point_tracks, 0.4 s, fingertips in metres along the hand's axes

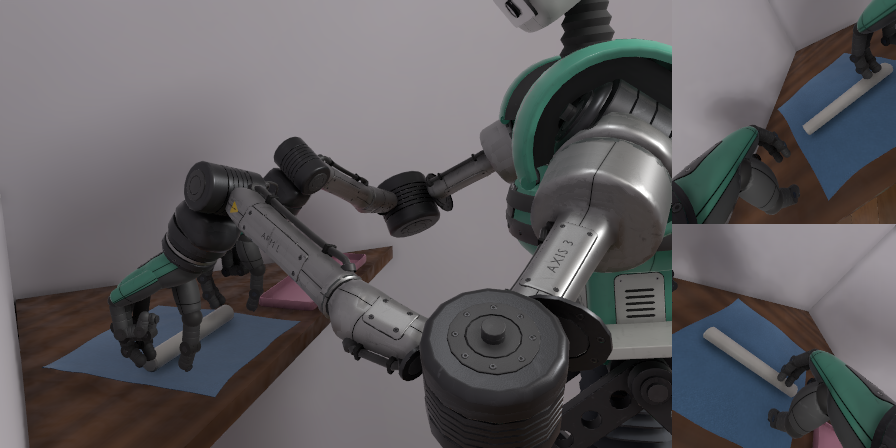R -146 109 966, 1 98 21, -94 -6 34, 40, tips 15 19 124, 24 74 125, 6 74 125, -10 40 66, -21 39 59. L -194 148 760, 3 98 21, 92 6 -39, 40, tips 15 -19 124, 24 -74 125, 6 -75 125, -10 -40 66, -21 -39 60. Base. Camera 1234, -2 -98 -21
0: (229.2, 216.8, 0.940)
1: (251.8, 300.7, 0.955)
2: (214.7, 296.5, 0.976)
3 thumb: (0.015, 0.019, 0.124)
4 index: (0.024, 0.074, 0.125)
5 middle: (0.006, 0.074, 0.125)
6 ring: (-0.010, 0.040, 0.066)
7 little: (-0.021, 0.039, 0.059)
10: (154.7, 251.4, 0.735)
11: (185.6, 357.8, 0.749)
12: (142.0, 350.6, 0.772)
13 thumb: (0.015, -0.019, 0.124)
14 index: (0.024, -0.074, 0.125)
15 middle: (0.006, -0.075, 0.125)
16 ring: (-0.010, -0.040, 0.066)
17 little: (-0.021, -0.039, 0.060)
base: (0.000, 0.000, 0.000)

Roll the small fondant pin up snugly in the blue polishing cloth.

0: (264.8, 219.1, 0.973)
1: (287.6, 299.6, 0.989)
2: (250.2, 296.7, 1.007)
3 thumb: (0.014, 0.018, 0.124)
10: (184.2, 254.3, 0.773)
11: (213.3, 355.5, 0.787)
12: (170.6, 348.6, 0.811)
15 middle: (0.007, -0.075, 0.125)
16 ring: (-0.010, -0.040, 0.067)
17 little: (-0.021, -0.040, 0.060)
